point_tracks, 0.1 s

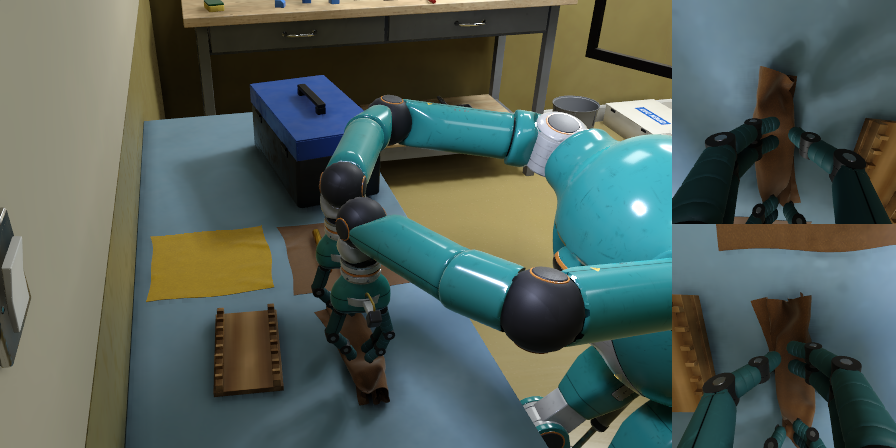R 13 140 1202, 1 86 51, 98 -11 16, 6, tips 0 -12 144, 12 11 146, -12 12 146. L 38 200 1100, 1 86 51, -98 10 -16, 9, tips 0 14 145, 12 -13 146, -12 -13 146. Base. Camera 788, 0 -86 -51
0: (342.2, 245.4, 1.140)
1: (335.0, 304.8, 1.199)
2: (349.8, 302.9, 1.204)
3: (0.000, -0.012, 0.144)
4: (0.012, 0.011, 0.146)
5: (-0.012, 0.012, 0.146)
10: (359.6, 287.4, 1.039)
11: (349.7, 350.4, 1.097)
12: (367.8, 348.0, 1.102)
13: (0.000, 0.014, 0.145)
14: (0.012, -0.013, 0.146)
15: (-0.012, -0.013, 0.146)
base: (0.000, 0.000, 0.000)

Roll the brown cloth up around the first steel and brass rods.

0: (340.9, 251.2, 1.144)
1: (332.5, 310.3, 1.203)
2: (349.7, 308.1, 1.208)
3: (0.000, -0.014, 0.145)
4: (0.012, 0.013, 0.146)
5: (-0.012, 0.013, 0.146)
10: (358.2, 292.4, 1.045)
11: (348.1, 354.8, 1.103)
12: (366.5, 352.4, 1.108)
15: (-0.012, -0.013, 0.147)
